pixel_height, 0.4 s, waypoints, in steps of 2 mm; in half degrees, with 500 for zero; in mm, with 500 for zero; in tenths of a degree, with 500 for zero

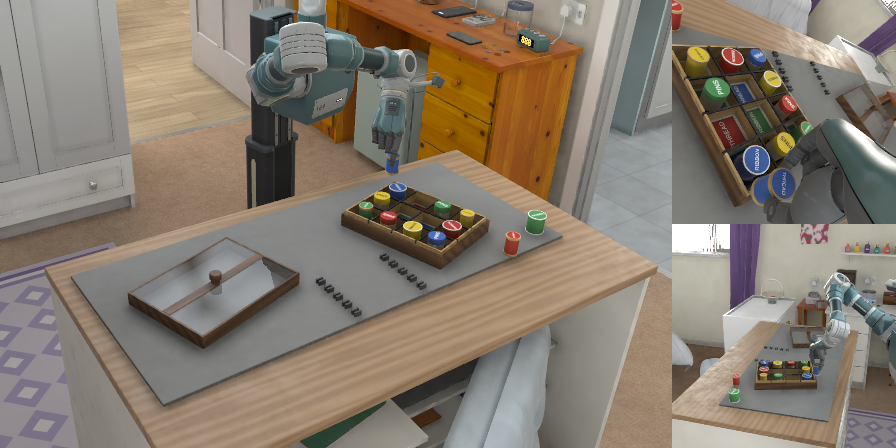R 174 849 1718, 0 100 1, -15 1 -99, 16, tips 15 25 124, 15 68 125, 6 45 62, -10 42 56, -22 41 52. Base. Camera 1913, 2 52 85, 100 -4 0

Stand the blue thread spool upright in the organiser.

R413175533500500500485t501516496i502485496m500500500r500501499l500501499 B500500500
